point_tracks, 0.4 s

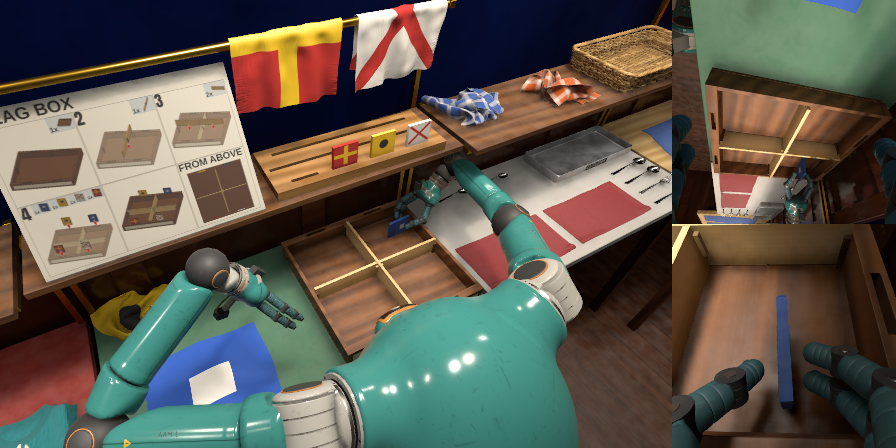R 216 -11 1357, -62 75 24, -52 -62 58, 28, tips 0 -23 145, 12 22 147, -12 22 147. L -134 157 922, 35 35 87, -65 -58 49, 126, tips 0 75 145, 12 -74 147, -12 -74 147. Base. Camera 1795, 2 -70 -71
0: (428.6, 190.6, 1.328)
1: (407.8, 224.2, 1.343)
2: (398.5, 214.9, 1.371)
3: (0.000, -0.023, 0.145)
4: (0.012, 0.022, 0.147)
5: (-0.012, 0.022, 0.147)
10: (243.1, 283.5, 0.818)
11: (253.9, 274.2, 0.958)
12: (293.1, 319.3, 0.887)
13: (0.000, 0.075, 0.145)
14: (0.012, -0.074, 0.147)
15: (-0.012, -0.074, 0.147)
base: (0.000, 0.000, 0.000)

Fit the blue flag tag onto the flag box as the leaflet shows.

0: (428.6, 190.6, 1.328)
1: (406.3, 222.8, 1.347)
2: (399.9, 216.3, 1.366)
3: (0.000, -0.015, 0.145)
4: (0.012, 0.014, 0.147)
5: (-0.012, 0.014, 0.147)
